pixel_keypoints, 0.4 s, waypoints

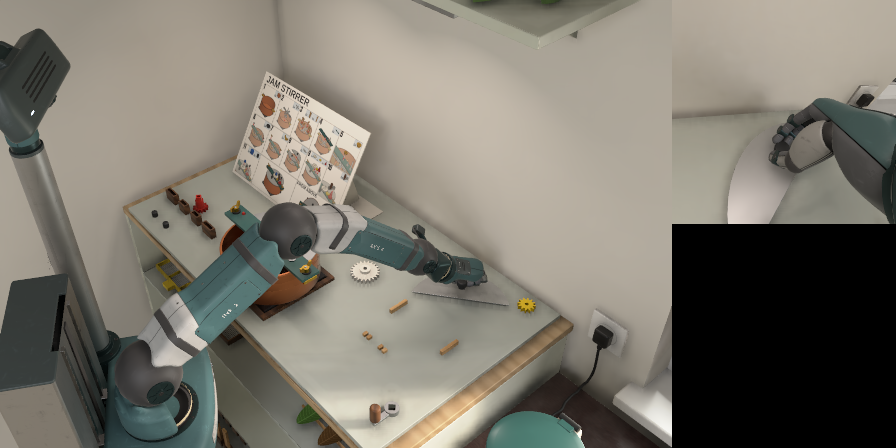R 289 128 1753, 3 38 93, 100 -3 -2, 14, tips 15 32 124, 24 57 125, 6 65 125. Base. Camera 1270, -4 -77 -64

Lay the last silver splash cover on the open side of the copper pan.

R633544503620582498628580499t501513496i499495498m500494498 B500500500
